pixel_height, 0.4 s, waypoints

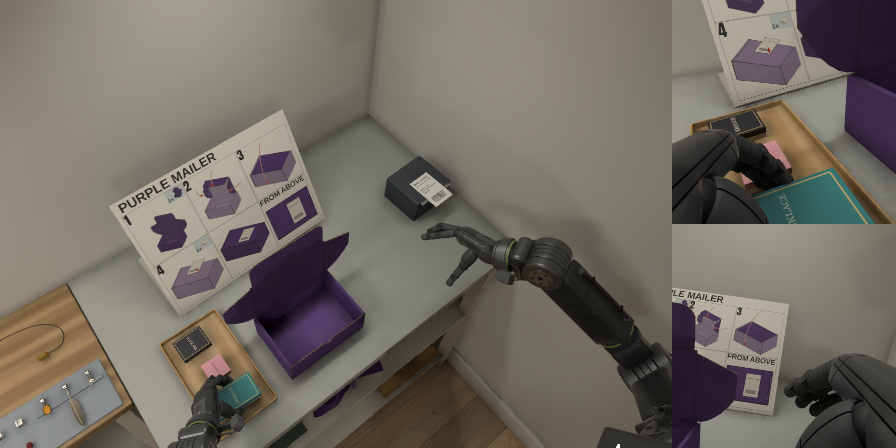R 219 880 512, -64 77 -7, -42 -28 86, 81, tips 13 -10 103, 18 89 104, 3 90 105, -11 90 102, -24 88 86. L -180 1069 298, 46 83 32, 57 0 -82, 49, tips 12 -9 105, 20 -71 106, 5 -71 105, -9 -34 52, -18 -33 47. Base. Camera 1101, 2 83 56, 100 -2 0

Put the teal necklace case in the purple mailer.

R438258222500500500500t500500500i500500500m500500500r500500500 L230389078500500500482t502480497i499510500m500512498r500500497l500499497 B500500500
